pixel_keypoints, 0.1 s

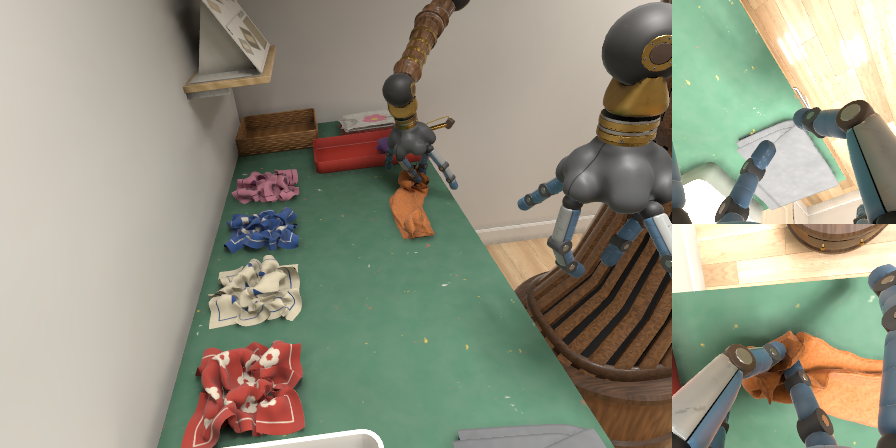R 244 -145 1310, 31 68 67, -65 66 -38, 0, tips 0 -11 181, 115 0 177, -1 8 183, -115 0 177. L 357 50 619, 10 85 52, 94 -25 22, 35, tips 0 27 179, 146 0 157, 0 -27 179, -146 0 158. Base. Camera 644, -10 -84 -52

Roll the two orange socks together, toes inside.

R569384490582424495578431496t500521487i500500500m500469481r500500500 L774439499771546500737562498t500500500i500500500m500500500r500500500 B500500500
